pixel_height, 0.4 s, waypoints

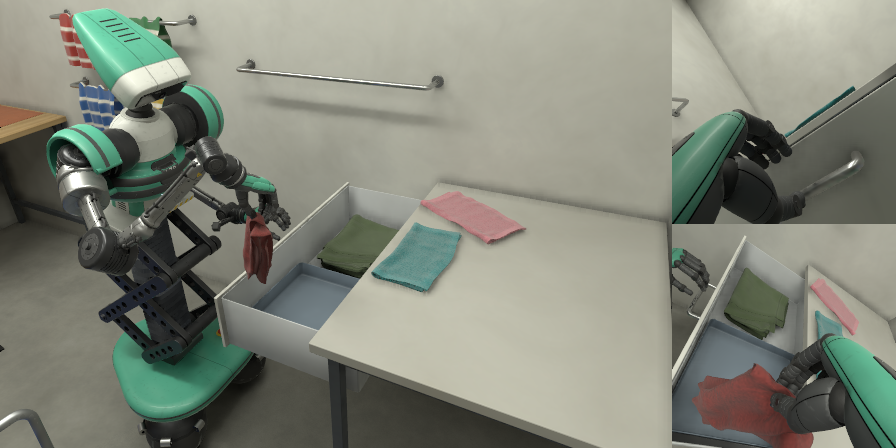R -208 576 1044, -1 100 1, 67 0 74, 1, tips 17 43 123, 19 61 126, 5 57 125, -12 53 122, -27 54 109. L -211 833 1406, 74 54 -39, -48 84 24, 40, tips 15 -20 124, 21 -74 126, 4 -75 125, -12 -75 122, -27 -77 109. Base. Camera 976, -2 50 87, 100 4 0

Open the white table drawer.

R265212393500490500499t505536477i501474489m500489495r500500500 L281212211497500496501t500500500i500500500m500500500r500500500l500500500 B500500500
